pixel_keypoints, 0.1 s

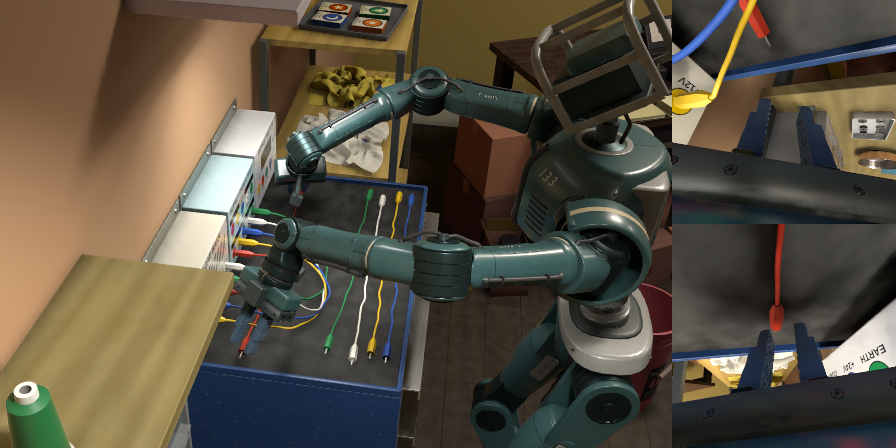R -90 -86 1945, -11 33 94, -99 7 -14, 22. L -160 204 1459, -45 88 18, 71 47 -52, 28. Base. Camera 1082, 3 -82 -57

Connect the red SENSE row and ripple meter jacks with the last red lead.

R464413500 L436601510416700510398678510 B500500500
